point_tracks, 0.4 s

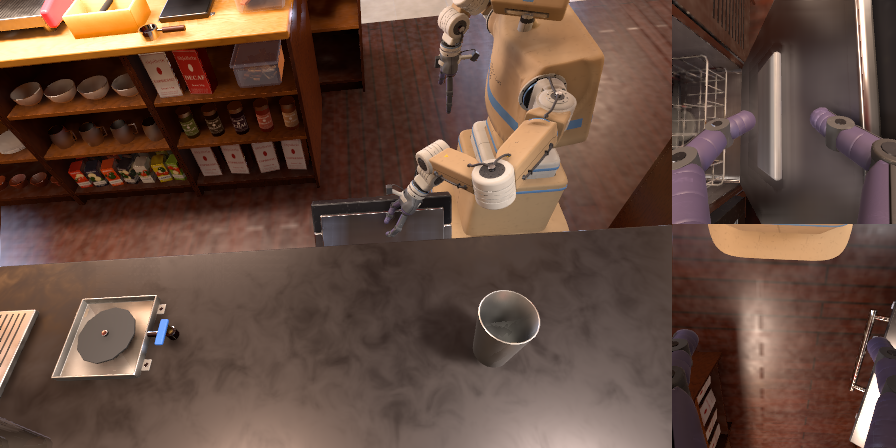R 348 -415 1337, 11 60 80, 1 80 -60, 126, tips 0 -74 146, 0 74 147. L 166 7 1318, -46 66 59, -1 -67 74, 41, tips 0 28 145, 0 -30 146. Camera 1646, -10 -60 -79
0: (448.0, 59.2, 1.241)
1: (440.3, 79.7, 1.381)
2: (447.7, 107.7, 1.293)
3: (0.000, -0.074, 0.146)
4: (0.000, 0.074, 0.147)
10: (408.8, 198.8, 1.247)
11: (386.5, 218.9, 1.341)
12: (388.5, 232.0, 1.295)
13: (0.000, 0.028, 0.145)
14: (0.000, -0.030, 0.146)

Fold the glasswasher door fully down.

0: (448.1, 59.2, 1.241)
1: (440.3, 79.6, 1.380)
2: (447.8, 107.7, 1.293)
10: (420.3, 198.7, 1.329)
11: (399.4, 215.2, 1.431)
12: (402.5, 230.0, 1.385)
13: (0.000, 0.035, 0.146)
